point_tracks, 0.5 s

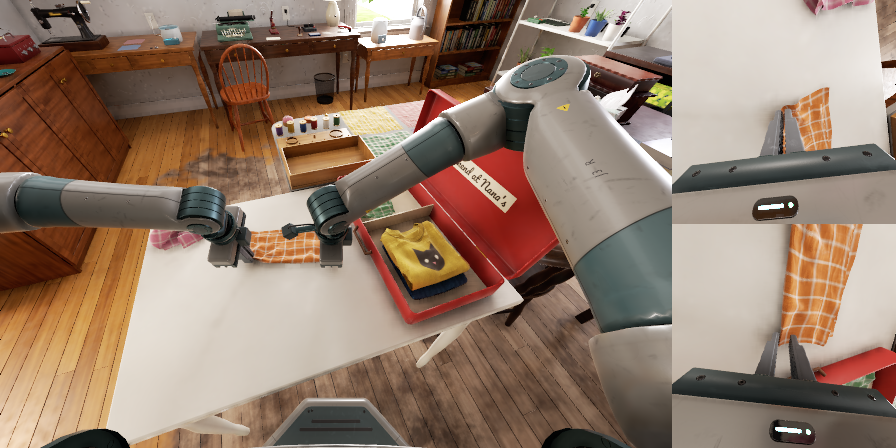R -10 88 680, 0 44 90, 0 -90 44, 20. L -237 88 680, 0 44 90, 0 -90 44, 5. Base. Head 0 48. Camera 588, 0 -67 -75
0: (330.6, 238.9, 0.572)
1: (331.2, 262.8, 0.671)
2: (331.2, 248.8, 0.689)
10: (230.7, 238.9, 0.572)
11: (247.9, 251.3, 0.685)
12: (246.5, 260.2, 0.674)
base: (0.000, 0.000, 0.000)
head: (-0.001, 0.838)

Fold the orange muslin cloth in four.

0: (328.9, 231.2, 0.556)
1: (329.7, 263.7, 0.643)
2: (329.9, 247.6, 0.669)
10: (228.8, 231.7, 0.556)
11: (246.7, 248.3, 0.668)
12: (243.3, 263.6, 0.644)
base: (0.000, 0.000, -0.001)
